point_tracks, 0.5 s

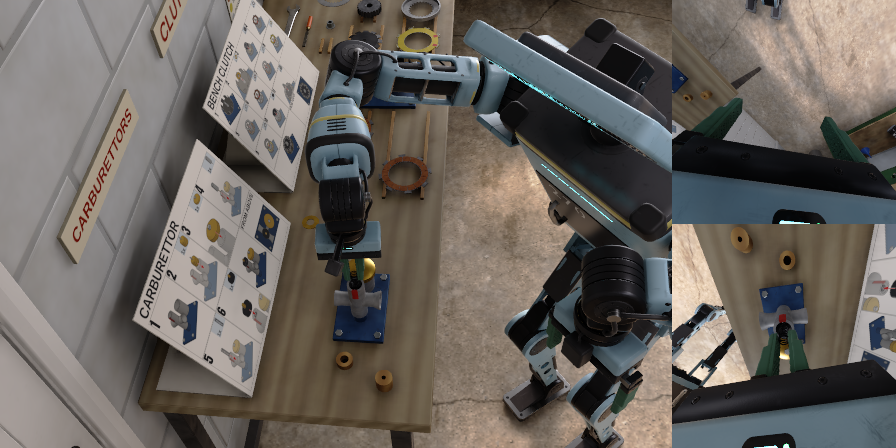R 32 89 1376, 11 62 78, -99 5 10, 13. L 340 200 1020, 11 62 77, 54 62 -57, 110. Base. Camera 1286, -11 -62 -77
0: (346.4, 231.5, 1.282)
1: (361.6, 271.1, 1.374)
2: (343.6, 271.9, 1.377)
10: (599.4, 324.0, 0.927)
11: (621.3, 405.9, 0.983)
12: (551.3, 336.2, 1.057)
base: (0.000, 0.000, 0.000)

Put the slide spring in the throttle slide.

0: (347.2, 236.2, 1.293)
1: (358.6, 275.4, 1.385)
2: (347.9, 275.9, 1.387)
